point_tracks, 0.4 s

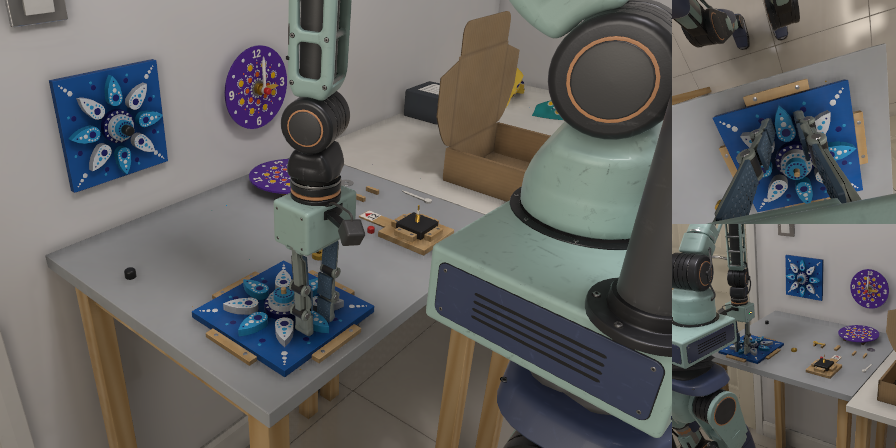R -29 123 874, -2 88 48, -66 35 -67, 31. Camera 562, 2 -88 -48
0: (314.6, 236.5, 0.817)
1: (326.4, 303.5, 0.891)
2: (301.6, 319.5, 0.857)

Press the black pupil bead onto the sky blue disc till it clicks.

0: (310.5, 218.6, 0.806)
1: (322.8, 287.9, 0.880)
2: (297.5, 303.5, 0.846)
